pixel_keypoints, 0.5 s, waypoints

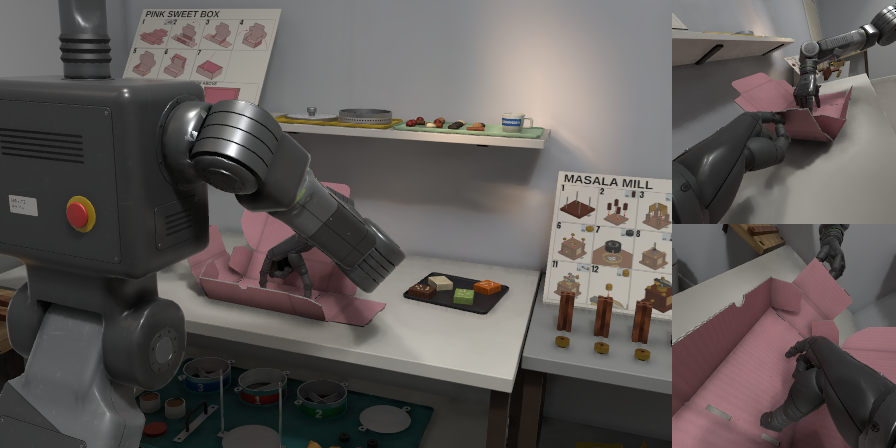R -112 143 1465, -1 95 30, -92 -13 36, 66, tips 16 -9 122, 15 99 125, 6 44 74, -10 40 66, -21 39 59. L -366 70 1508, 50 87 -1, -86 49 -16, 0, tips 32 -78 94, 29 -109 122, 5 -40 64, -10 -37 59, -22 -38 54. Base. Camera 536, 2 -97 -26

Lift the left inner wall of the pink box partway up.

R446526501465608501432600499t502501501i501494502m500500500r500500499l500500499 L337469494352546503362540499i500498499m500500500r500500500l500500500 B500500500
